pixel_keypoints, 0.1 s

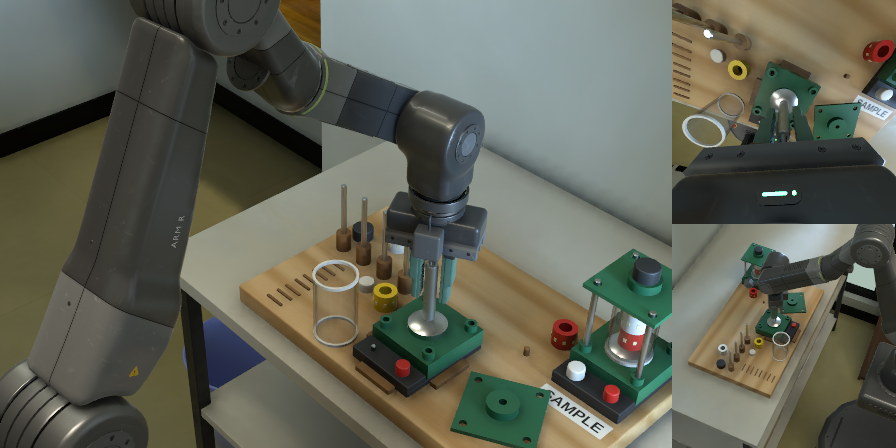R 117 79 1273, 0 81 59, 94 20 -27, 24. Base. Camera 946, 0 -80 -59

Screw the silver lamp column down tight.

R600476499575596493611593505 B500500500
